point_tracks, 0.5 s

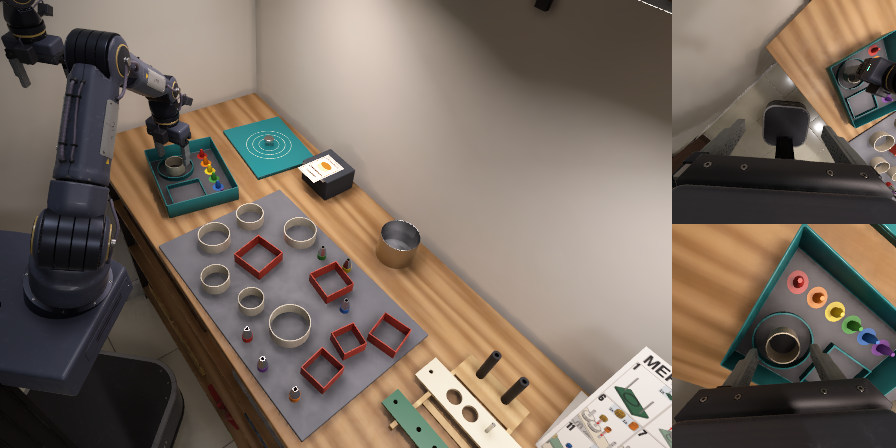R -474 -197 1297, -12 67 73, 93 34 -17, 74. L -684 -331 1064, -12 67 73, 99 16 1, 110. Base. Camera 1791, 12 -67 -73
0: (166.1, 121.0, 1.210)
1: (158.9, 150.5, 1.305)
2: (186.8, 160.7, 1.290)
10: (30.0, 35.6, 0.976)
11: (76.1, 89.2, 1.064)
12: (22.2, 80.2, 1.063)
base: (0.000, 0.000, 0.000)

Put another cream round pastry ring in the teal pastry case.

0: (173.6, 124.1, 1.133)
1: (165.7, 154.8, 1.230)
2: (194.7, 166.4, 1.212)
10: (29.9, 35.6, 0.975)
11: (76.1, 89.2, 1.064)
12: (22.2, 80.2, 1.063)
base: (0.000, 0.000, 0.001)
